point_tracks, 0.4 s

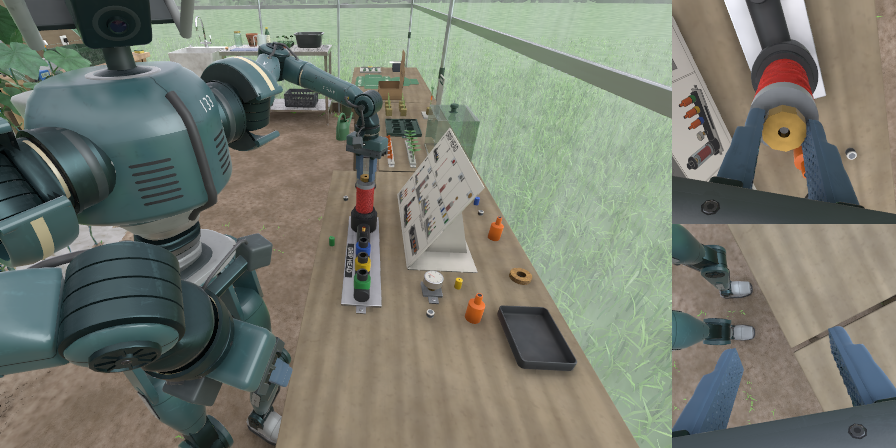R -93 157 384, 16 52 84, 94 18 -30, 66. L 88 -144 1023, 2 83 56, -82 -31 48, 30. Base. Camera 648, -1 -83 -56
0: (197.7, 337.6, 0.284)
1: (219.2, 352.2, 0.397)
2: (285.6, 375.3, 0.372)
10: (366.1, 135.5, 0.956)
11: (357.6, 172.7, 1.035)
12: (372.1, 176.7, 1.011)
base: (0.000, 0.000, 0.000)

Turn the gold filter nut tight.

0: (197.7, 337.9, 0.284)
1: (219.3, 352.4, 0.397)
2: (285.7, 375.6, 0.372)
10: (366.3, 135.4, 0.956)
11: (364.0, 171.9, 1.039)
12: (366.1, 177.7, 1.006)
